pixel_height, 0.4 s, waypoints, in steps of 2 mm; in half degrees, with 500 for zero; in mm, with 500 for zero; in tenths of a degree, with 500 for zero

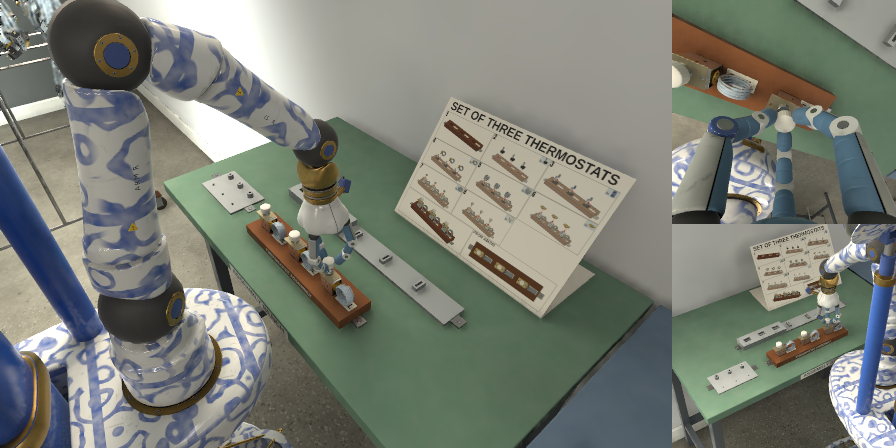R -26 609 612, 5 100 -3, 55 -6 -83, 20, tips 0 -17 147, 16 9 146, -15 9 147. Base. Camera 1559, -1 65 76, 100 2 0

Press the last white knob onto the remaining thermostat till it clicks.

R327259474500500501485t500505498i495497498m506495497
